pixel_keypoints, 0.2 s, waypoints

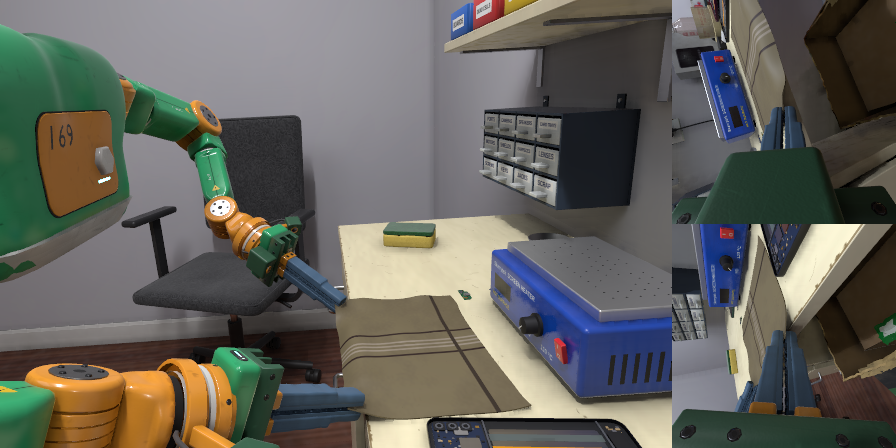R 11 163 407, 72 22 65, -28 96 -2, 2. L -1 107 624, 77 51 -38, -31 82 48, 2. Camera 1017, -6 -96 -26

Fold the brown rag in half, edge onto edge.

R421687473530709479522737475 L447498473505584484510571486
